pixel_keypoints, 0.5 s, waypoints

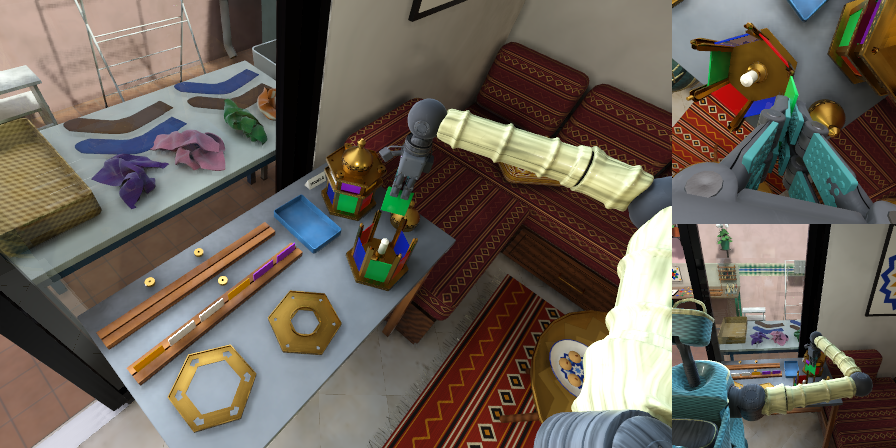R 176 -89 995, -12 63 77, 23 -73 64, 2. Base. Camera 948, 13 -62 -77

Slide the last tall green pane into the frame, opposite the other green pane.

R575404510562457512563452507 B500500500
